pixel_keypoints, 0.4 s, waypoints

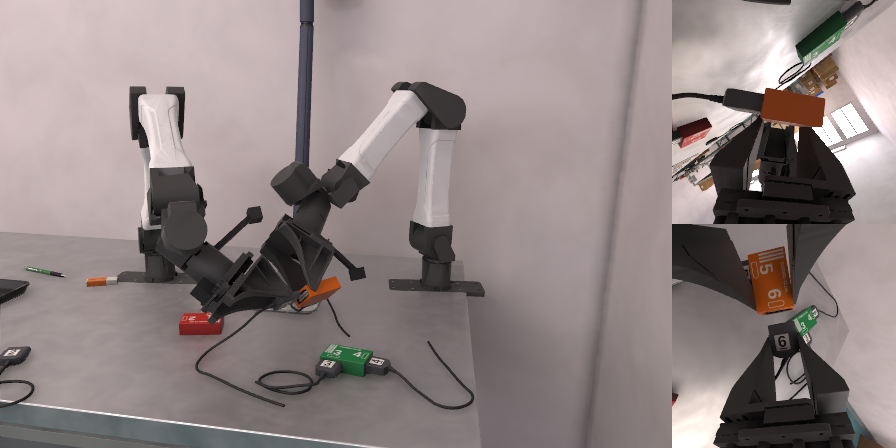R -88 114 893, 76 64 11, 54 -53 -65, 34. L -48 112 933, -24 65 -72, 53 -53 -66, 44. Camera 411, 1 -97 -24

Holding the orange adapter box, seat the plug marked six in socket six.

R390538509443616505456597512 L489526500479588504462610497
